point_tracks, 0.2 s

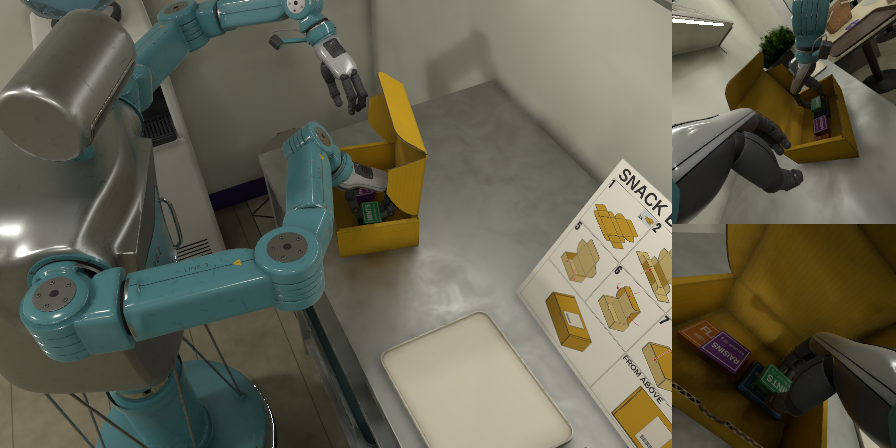R 70 -26 1234, 8 68 73, 99 -14 2, 31, tips 16 23 124, 21 69 125, 4 69 125. L 21 -252 1320, 19 76 62, -61 -41 68, 35, tips 15 -22 124, 21 -72 125, 4 -72 126. Base. Camera 1788, -8 -68 -73
0: (367.9, 164.5, 1.146)
1: (357.8, 211.9, 1.233)
2: (383.4, 208.1, 1.235)
3: (0.016, 0.023, 0.124)
4: (0.021, 0.069, 0.125)
5: (0.004, 0.069, 0.125)
10: (334.3, 50.2, 1.245)
11: (336.9, 99.8, 1.339)
12: (353.1, 107.0, 1.301)
13: (0.015, -0.022, 0.124)
14: (0.021, -0.072, 0.125)
15: (0.004, -0.072, 0.126)
base: (0.000, 0.000, 0.000)

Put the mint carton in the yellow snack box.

0: (369.8, 169.9, 1.157)
1: (363.5, 215.9, 1.244)
2: (381.4, 213.2, 1.245)
3: (0.016, 0.037, 0.121)
4: (0.020, 0.060, 0.123)
5: (0.004, 0.064, 0.124)
10: (334.3, 50.3, 1.246)
11: (337.0, 99.9, 1.339)
12: (353.1, 107.1, 1.301)
13: (0.015, -0.022, 0.125)
